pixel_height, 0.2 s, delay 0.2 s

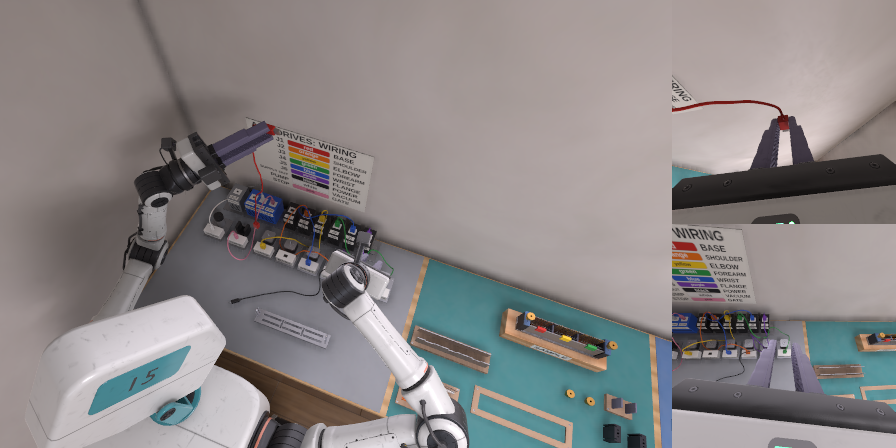R 111 839 386, 31 78 55, 87 0 -50, 27. L -135 589 571, 87 -21 44, -18 -98 -10, 17. Base. Camera 1274, 2 86 51, 100 -3 0

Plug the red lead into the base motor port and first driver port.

L263131685500500500483 B500500500
